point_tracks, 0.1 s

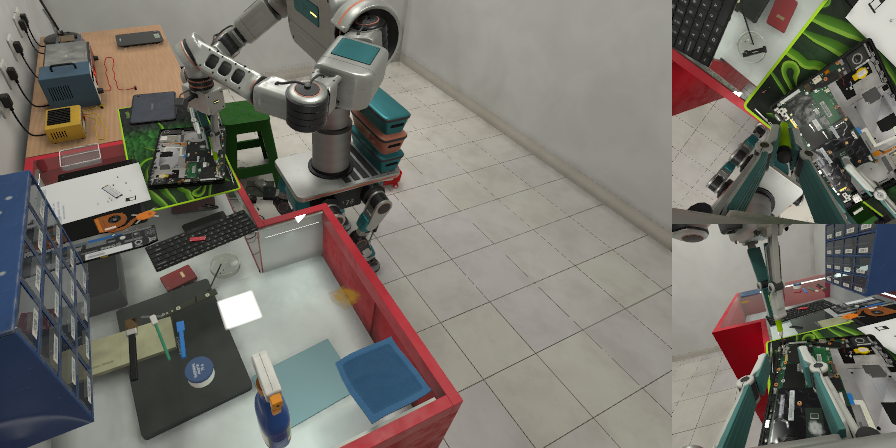R -409 -296 1327, 30 84 -45, -94 19 -29, 42. L -361 -235 1222, -3 73 68, -80 -42 42, 13. Camera 1595, 3 -73 -68
0: (200.9, 103.5, 1.381)
1: (216.7, 129.0, 1.336)
2: (196.8, 131.4, 1.318)
10: (204.7, 105.3, 1.141)
11: (208.4, 141.2, 1.229)
12: (216.1, 145.0, 1.215)

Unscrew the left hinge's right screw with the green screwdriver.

0: (200.8, 103.5, 1.381)
1: (216.7, 129.1, 1.336)
2: (196.8, 131.5, 1.318)
10: (205.0, 105.3, 1.143)
11: (212.1, 141.2, 1.232)
12: (212.9, 144.8, 1.218)
